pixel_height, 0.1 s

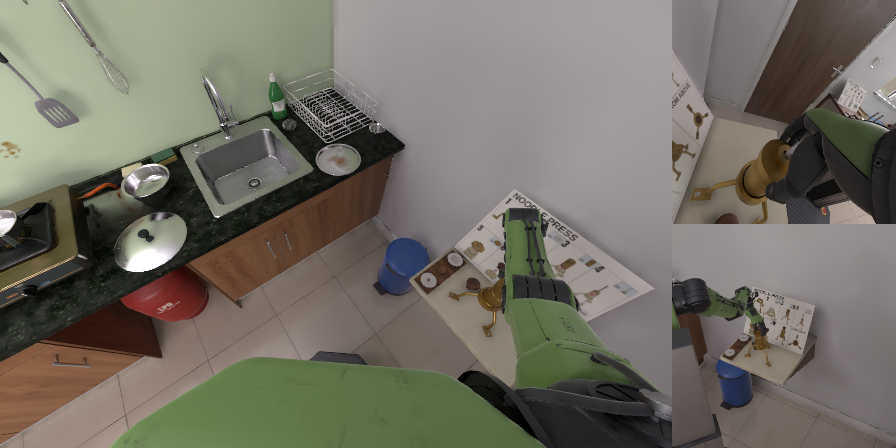R 507 720 234, 3 100 -6, 14 -7 -99, 67, tips 15 7 124, 24 89 126, 6 89 126, -10 43 56. Base. Camera 918, 0 84 54, 100 0 0

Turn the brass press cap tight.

R508288197504478502508t500495500i499504500m500504500r500499503 B500500500
